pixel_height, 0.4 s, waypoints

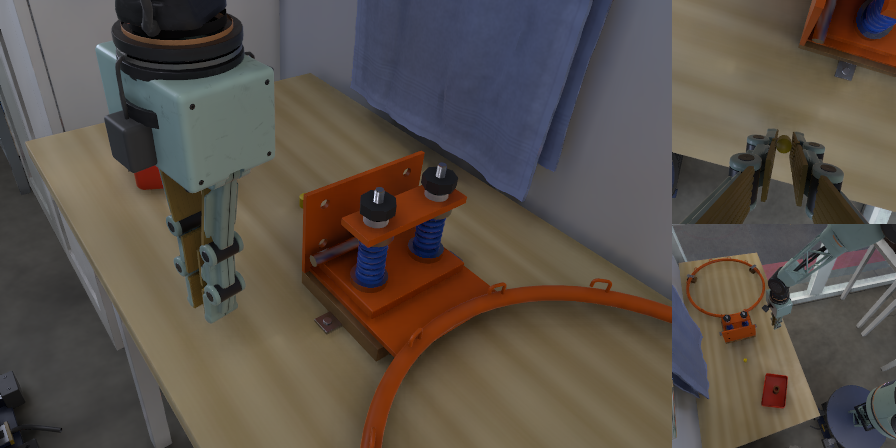R -103 399 391, 0 100 -1, 70 -1 -71, 16. Camera 465, 3 62 78, 100 -5 0

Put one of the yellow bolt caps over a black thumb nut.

R269198168500500501484
